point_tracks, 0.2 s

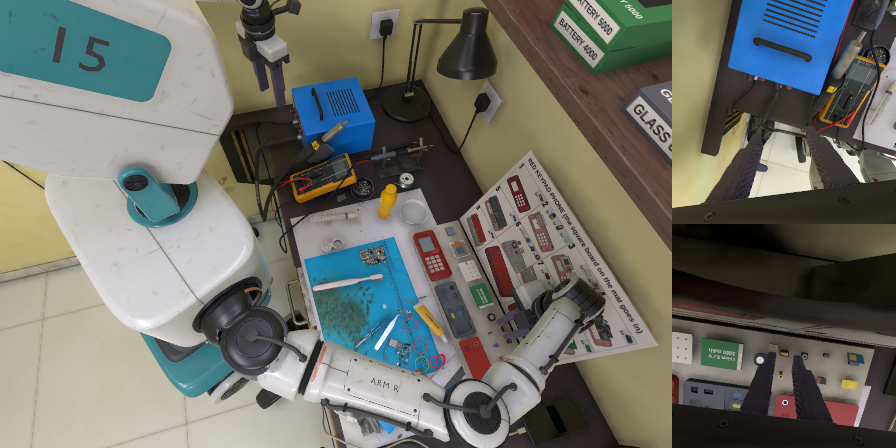R 409 249 839, -4 45 89, 28 86 -42, 23. L -162 -332 887, -1 45 89, 66 68 -33, 60. Base. Camera 898, 2 -45 -89
0: (533.3, 316.0, 0.732)
1: (501.5, 318.0, 0.848)
2: (510.2, 335.8, 0.829)
10: (263.1, 50.0, 0.780)
11: (280.7, 101.0, 0.874)
12: (261.8, 83.4, 0.900)
base: (0.000, 0.000, 0.000)

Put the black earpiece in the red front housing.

0: (533.0, 315.6, 0.732)
1: (501.4, 317.7, 0.848)
2: (510.1, 335.5, 0.829)
10: (263.1, 50.1, 0.780)
11: (280.6, 101.1, 0.874)
12: (261.8, 83.5, 0.901)
